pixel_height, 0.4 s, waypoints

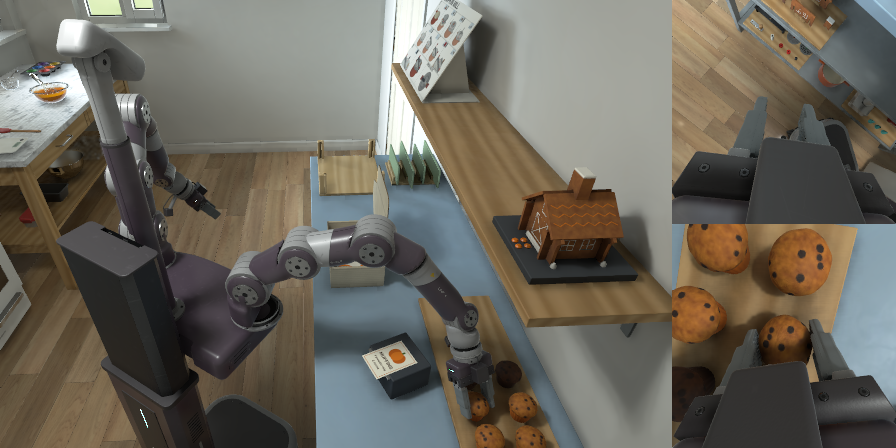R 329 951 616, 22 87 -45, -90 1 -43, 56. L -416 860 1289, 48 82 32, 55 1 -84, 38. Base. Camera 997, 0 58 82, 100 0 0

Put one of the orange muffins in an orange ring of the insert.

R478400066500500500496 L212210137500500500500 B500500501
